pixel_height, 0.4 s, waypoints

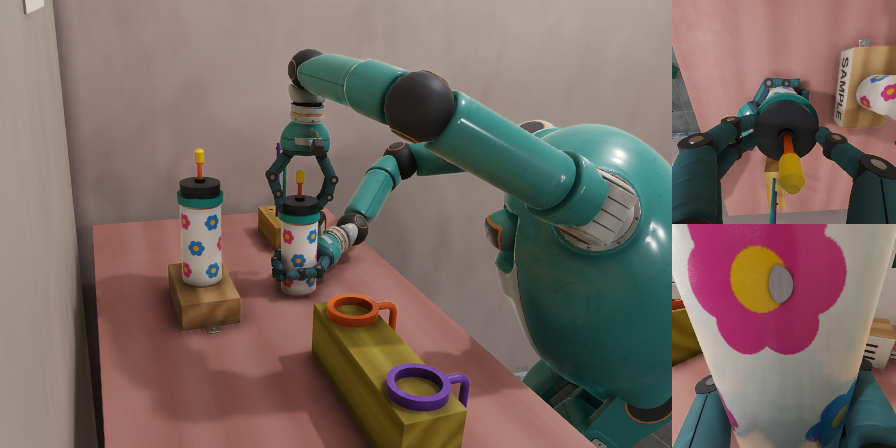R -68 478 1019, -55 9 -83, -84 1 55, 9, tips 0 -13 142, 12 13 142, -12 12 143. L -45 342 1056, -3 100 0, -96 -2 -28, 58, tips 0 41 145, 12 -34 146, -12 -35 146. Base. Camera 527, 2 34 94, 100 -5 0

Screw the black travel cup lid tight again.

R285272050500499500491t500526486i500492498m500486496 L301199184500532500486t500465490i500529492m500529492 B500500500
